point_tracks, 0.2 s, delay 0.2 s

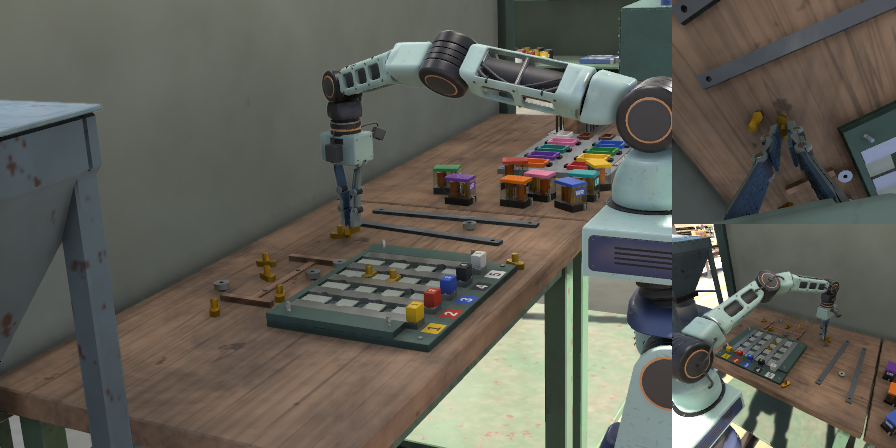R 32 -16 2160, 6 96 29, 74 15 -66, 12. Base. Camera 1539, -6 -96 -28
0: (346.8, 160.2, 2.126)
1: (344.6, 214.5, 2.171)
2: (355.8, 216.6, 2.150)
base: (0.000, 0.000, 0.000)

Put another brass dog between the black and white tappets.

0: (361.2, 151.1, 2.036)
1: (362.1, 207.9, 2.079)
2: (370.0, 209.0, 2.067)
